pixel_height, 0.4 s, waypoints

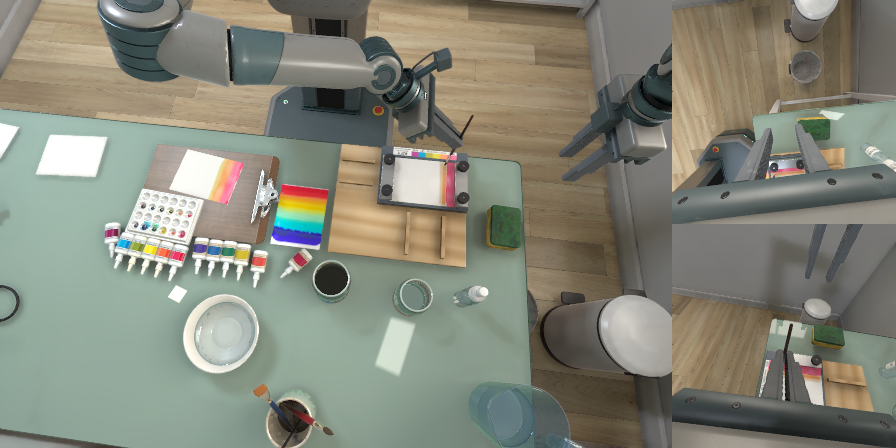R 243 636 398, 71 70 -9, -12 -2 -99, 5. L 439 592 317, 0 100 0, -8 0 -100, 40. Base. Camera 770, -1 95 32, 100 1 0

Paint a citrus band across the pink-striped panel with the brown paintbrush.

R453135137502499500495 L569163178 B500500500
